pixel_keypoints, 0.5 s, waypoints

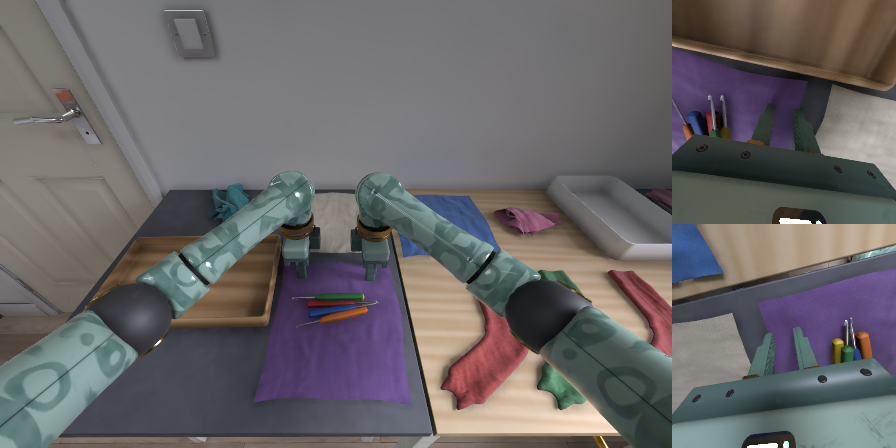R 76 103 616, 1 74 67, 2 67 -74, 26. L -76 99 620, 1 74 67, 0 -67 74, 26. Base. Head 0 42. Camera 502, 0 -74 -67

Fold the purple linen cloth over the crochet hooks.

R537511501531558495533577507 L460510500467557493465575506 B500500500
